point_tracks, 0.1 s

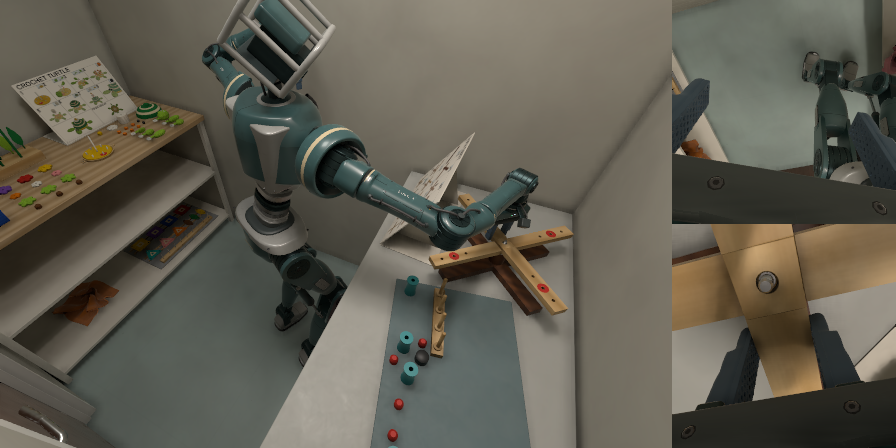R 506 32 1040, 1 70 71, -97 19 -17, 39. L -175 -552 1267, 1 70 72, 60 57 -56, 110. Base. Camera 865, 0 -70 -71
0: (509.1, 204.9, 0.954)
1: (503.3, 231.2, 1.045)
2: (486.7, 234.8, 1.035)
10: (286.1, 46.0, 1.181)
11: (298.8, 85.4, 1.231)
12: (281.0, 74.4, 1.303)
base: (0.000, 0.000, 0.000)

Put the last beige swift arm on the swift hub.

0: (508.2, 205.6, 0.958)
1: (501.2, 232.0, 1.048)
2: (487.2, 235.1, 1.039)
10: (286.0, 46.0, 1.181)
11: (298.7, 85.4, 1.231)
12: (281.0, 74.4, 1.304)
